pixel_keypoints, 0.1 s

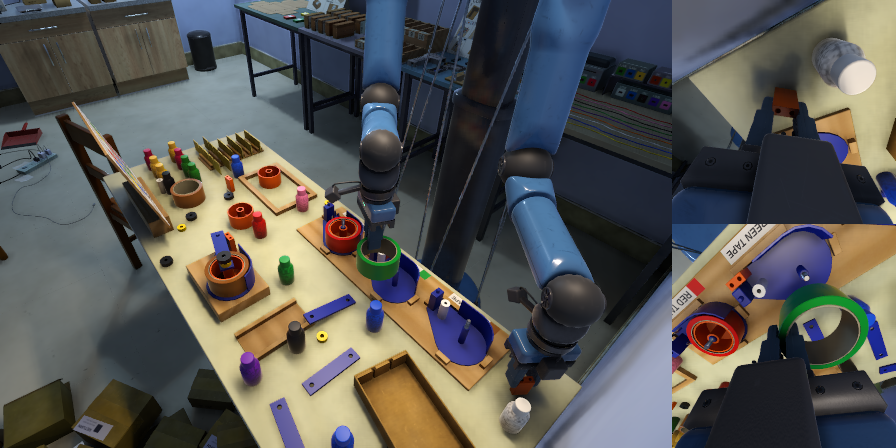R 79 37 827, 0 75 66, 25 64 -73, 11. L 339 278 690, 0 75 66, -100 4 -4, 27. Base. Camera 694, 0 -75 -66

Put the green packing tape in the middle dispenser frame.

R548463496542524491545533501 L708672500678726501690725499 B500500500
